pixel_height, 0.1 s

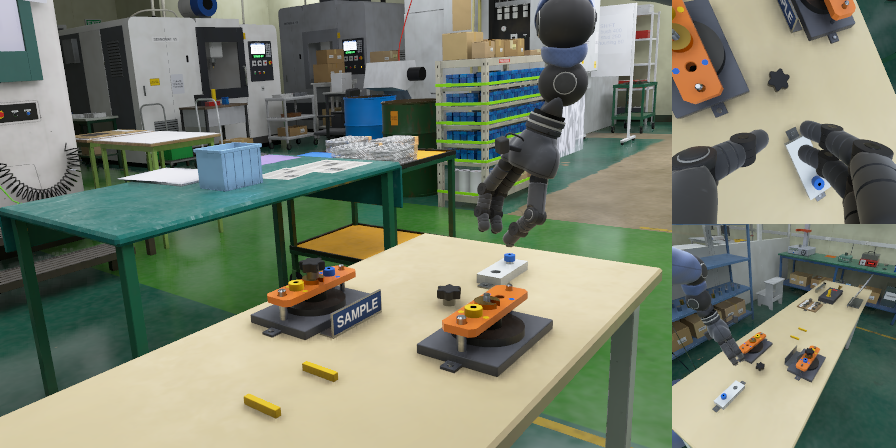R 276 291 1051, -36 93 7, -35 -20 91, 34, tips 0 -29 176, 15 27 178, -15 28 178. Base. Camera 417, -1 25 97, 100 6 0

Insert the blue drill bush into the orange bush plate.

R506226112495514482501t500500500i500501500m500501500
